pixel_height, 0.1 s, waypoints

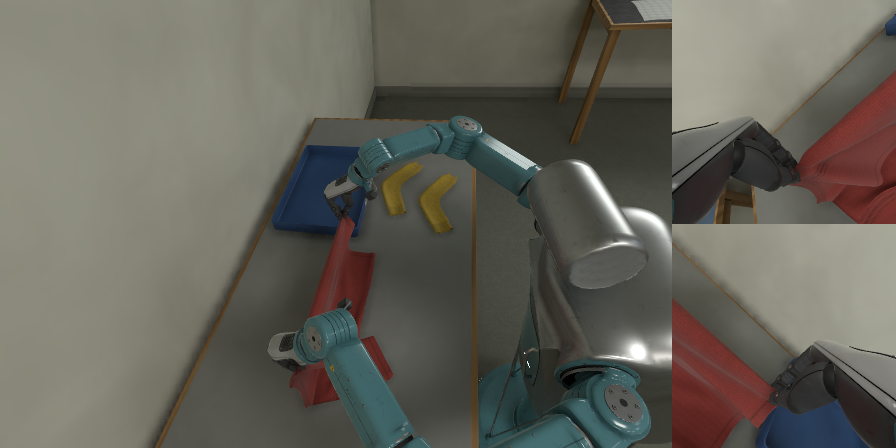R -77 774 782, 0 100 0, -97 0 23, 0, tips 16 38 125, 22 50 126, 3 46 123. L -177 775 352, 0 100 0, 97 0 -23, 0, tips 16 -35 126, 22 -50 126, 7 -51 126. Base. Camera 962, -9 72 69, 99 12 0

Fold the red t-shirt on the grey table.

R340213188499500500500t504535481i496476487m502494496 L295362187500501500499t504460480i496525487m498512493 B511500500
